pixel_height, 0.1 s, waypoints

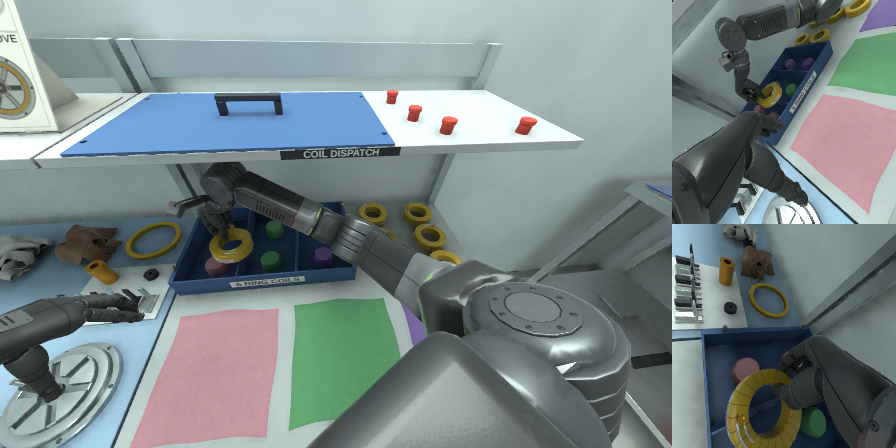R -306 465 413, 3 99 -10, -81 9 59, 14, tips 15 32 124, 21 61 126, 5 60 125, -13 56 122, -28 56 110. L -358 389 105, 0 100 0, -39 0 -92, 96, tips 15 12 123, 21 -106 124, 4 -106 125, -13 -107 122, -28 -104 102. Base. Head -35 44. Camera 592, 2 71 70, 100 -2 0

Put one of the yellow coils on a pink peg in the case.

R202233126500501500486t503550467i498468484m500484492r501493497l500500500 L097349203 B500500500 E501500
